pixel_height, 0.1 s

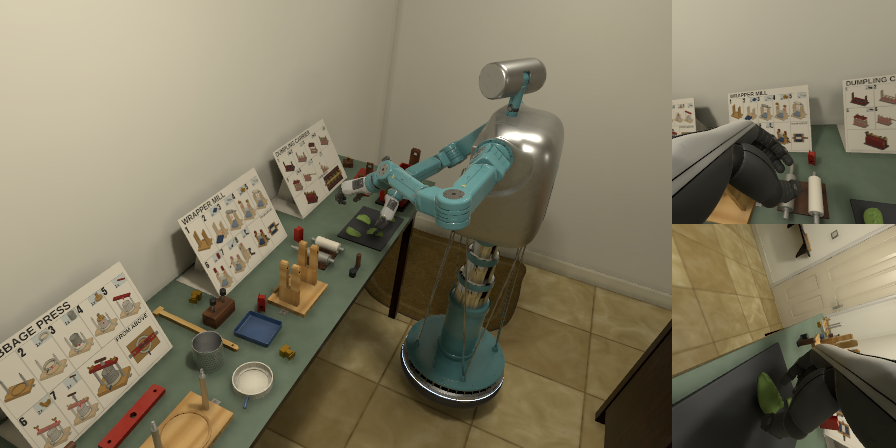R 242 1138 1655, -43 90 11, -25 0 -97, 30, tips 15 16 124, 15 77 125, 6 44 74. L 109 899 1472, -3 87 50, 100 0 6, 22, tips 15 -28 124, 21 -65 125, 4 -65 125. Base. Camera 1175, 4 56 83, 100 -7 0

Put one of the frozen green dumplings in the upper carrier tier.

R376230024501499499500t500500500m500500500 L349198276500500500501t499500500i500500500m500500500
